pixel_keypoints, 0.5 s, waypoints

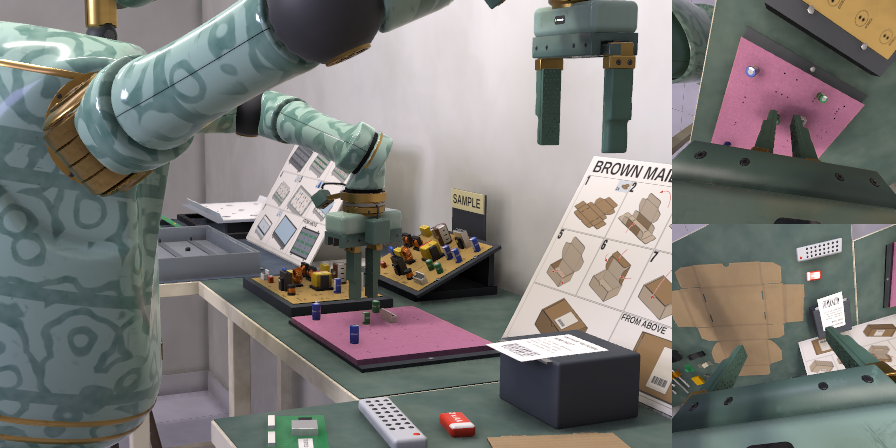R 228 -82 936, 0 99 14, -28 -14 95, 110. L 41 100 1506, 0 99 15, 81 -9 57, 20. Base. Camera 374, 0 -99 -14

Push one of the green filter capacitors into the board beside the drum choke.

R745173500 L529494490540610489519616489 B500500500
